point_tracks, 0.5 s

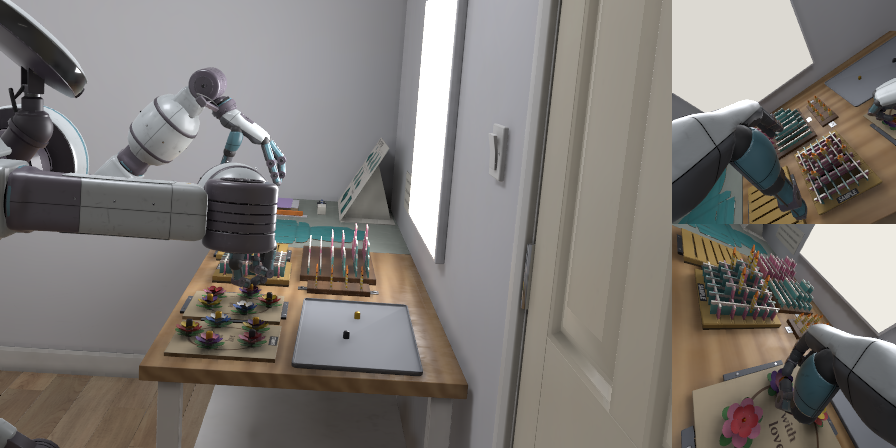R -188 141 1947, -7 98 18, 71 -8 70, 0, tips 24 44 134, 27 71 135, 9 56 79. L -218 -118 2191, -7 98 18, -100 -7 1, 119, tips 21 14 152, 30 -130 154, 6 -130 154. Camera 538, 7 -98 -18
0: (253.5, 233.6, 1.925)
1: (247.1, 286.9, 1.940)
2: (254.1, 285.7, 1.954)
3: (0.024, 0.044, 0.134)
4: (0.027, 0.071, 0.135)
5: (0.009, 0.056, 0.079)
10: (250.4, 128.0, 2.169)
11: (220.5, 173.9, 2.191)
12: (275.7, 177.7, 2.190)
13: (0.021, 0.014, 0.152)
14: (0.030, -0.130, 0.154)
15: (0.006, -0.130, 0.154)

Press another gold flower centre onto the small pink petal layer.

0: (253.3, 233.5, 1.924)
1: (245.9, 287.0, 1.937)
2: (255.0, 285.5, 1.955)
3: (0.024, 0.038, 0.134)
4: (0.027, 0.077, 0.136)
10: (250.2, 127.7, 2.168)
11: (220.2, 173.7, 2.191)
12: (275.5, 177.5, 2.190)
